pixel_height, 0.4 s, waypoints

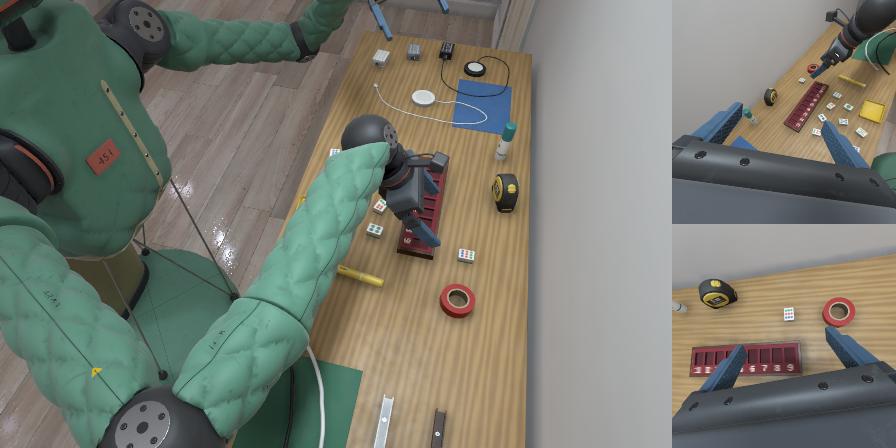R 178 692 564, 60 80 -4, -11 3 -99, 110. L 161 518 920, 40 51 -76, -91 36 -23, 110. Camera 808, 0 79 62, 100 0 0

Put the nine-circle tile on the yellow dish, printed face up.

R433214111496511495500 L415020290500500500500
